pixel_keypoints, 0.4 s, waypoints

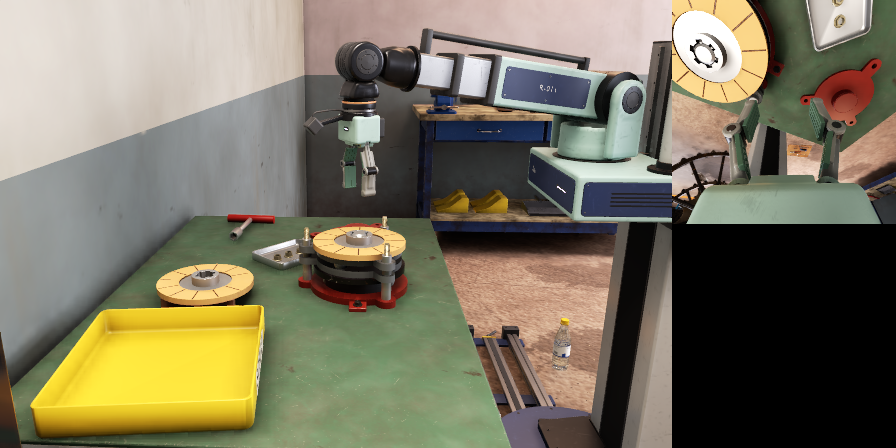R 43 -72 1105, 1 96 29, -45 -26 86, 62. Base. Camera 401, 0 -96 -28

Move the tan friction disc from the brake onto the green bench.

R523370402534481401511466407 B500500500
